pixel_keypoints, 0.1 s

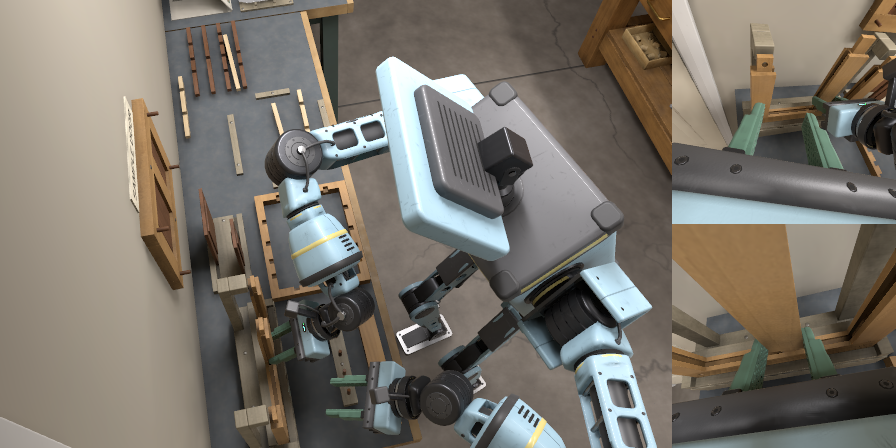R -127 255 1255, -75 45 48, -22 -86 47, 39. L 1 307 1081, -84 15 52, 14 -87 48, 44. Base. Camera 1374, 0 -48 -87

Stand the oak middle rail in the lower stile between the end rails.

R480652503439702505434668501 L560757500 B500500500
